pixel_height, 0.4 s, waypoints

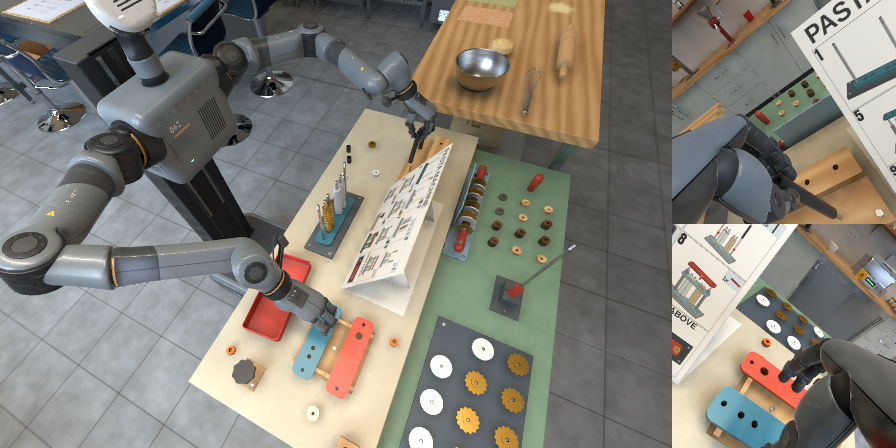R -91 725 212, -1 100 0, 89 0 -45, 70, tips 17 3 124, 28 90 125, 6 90 124, -16 90 121. L 229 678 758, 0 100 0, -95 0 31, 7, tips 17 -35 123, 25 -59 125, 6 -57 125, -13 -52 121. Base. Camera 857, -4 85 53, 100 5 0

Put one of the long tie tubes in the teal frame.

R313309133500500500499t500500500i500500500m500500500r500500500 L390138252499525500493t502485495i499509497m500506497r500499500
